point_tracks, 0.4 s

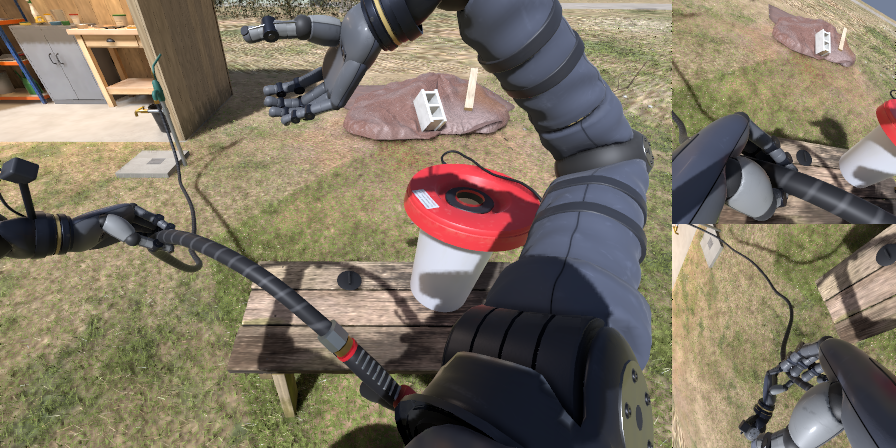R -85 -188 345, -99 15 -4, 0 25 97, 76, tips 15 1 124, 21 92 126, 4 92 125, -12 93 121, -28 93 108. L -290 22 507, 84 36 40, 18 51 -84, 2, tips 1 -32 122, 21 -47 123, 3 -51 125, -11 -70 121, -21 -97 104. Head -45 39. Camera 1219, 0 -78 -63
0: (362.5, 54.3, 0.349)
1: (253.8, 31.7, 0.298)
2: (273.3, 94.5, 0.391)
3: (0.015, 0.001, 0.124)
4: (0.021, 0.092, 0.126)
5: (0.004, 0.092, 0.125)
6: (-0.012, 0.093, 0.121)
7: (-0.028, 0.093, 0.108)
10: (91.8, 209.5, 0.459)
11: (169.7, 238.8, 0.498)
12: (173.5, 232.1, 0.516)
13: (0.001, -0.032, 0.122)
14: (0.021, -0.047, 0.123)
15: (0.003, -0.051, 0.125)
16: (-0.011, -0.070, 0.121)
17: (-0.021, -0.097, 0.104)
head: (-0.782, 0.680)

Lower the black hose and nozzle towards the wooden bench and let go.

0: (315.3, 53.0, 0.331)
1: (199.7, 72.5, 0.298)
2: (243.5, 115.1, 0.392)
4: (0.021, 0.092, 0.125)
7: (-0.028, 0.094, 0.108)
10: (89.6, 209.2, 0.455)
11: (168.8, 237.2, 0.493)
12: (172.1, 231.6, 0.511)
13: (0.021, -0.080, 0.098)
14: (0.019, -0.029, 0.113)
15: (0.005, -0.036, 0.117)
16: (-0.012, -0.064, 0.120)
17: (-0.027, -0.081, 0.109)
